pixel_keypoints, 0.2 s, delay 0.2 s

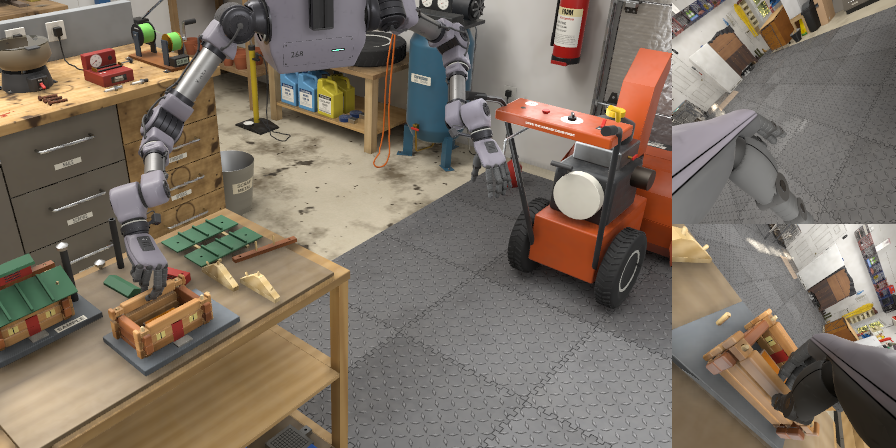R -438 160 1576, -20 95 24, 75 30 -58, 12, tips 15 34 123, 22 61 125, 5 61 125, -12 43 56, -28 40 51. L 447 -116 2042, 1 87 49, -35 -46 82, 96, tips 15 12 123, 26 -105 124, 5 -106 125, -16 -106 122, -40 -102 103. Base. Camera 1755, -1 -87 -49

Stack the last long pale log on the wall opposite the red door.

R321533504311602502316606506t501506499i500496499m500497499r500500500l500500500 L650387500 B500500500
